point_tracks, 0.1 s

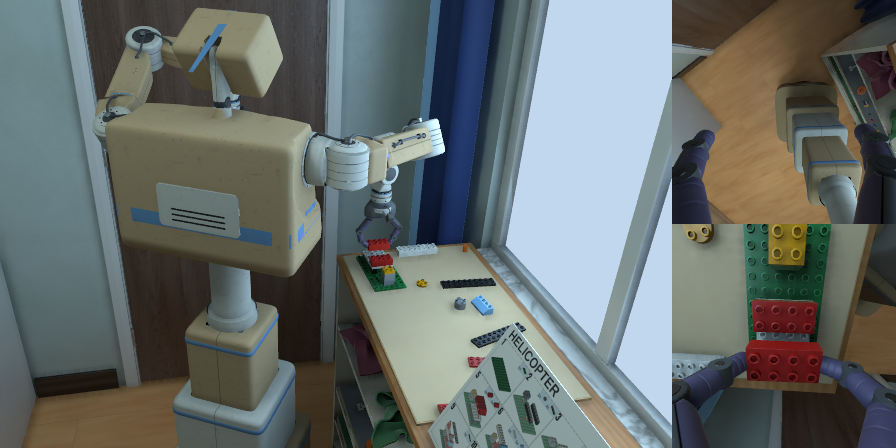R 124 59 1831, -3 89 46, -97 9 -24, 56, tips 0 -37 140, 0 36 139. L -303 -189 1795, -3 89 46, 95 16 -25, 126, tips 0 75 146, 0 -74 147. Base. Camera 1857, 3 -88 -46
0: (379.3, 206.6, 1.776)
1: (389.0, 241.7, 1.840)
2: (364.5, 244.2, 1.822)
3: (0.000, -0.037, 0.140)
4: (0.000, 0.036, 0.139)
10: (228.9, 118.6, 1.740)
11: (254.0, 161.7, 1.777)
12: (208.4, 154.9, 1.814)
13: (0.000, 0.075, 0.146)
14: (0.000, -0.074, 0.147)
base: (0.000, 0.000, 0.000)

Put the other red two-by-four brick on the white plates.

0: (379.3, 208.9, 1.780)
1: (386.7, 243.8, 1.844)
2: (367.0, 246.0, 1.829)
3: (0.000, -0.010, 0.129)
4: (0.000, -0.001, 0.122)
10: (229.0, 118.5, 1.740)
11: (254.1, 161.7, 1.777)
12: (208.5, 154.8, 1.814)
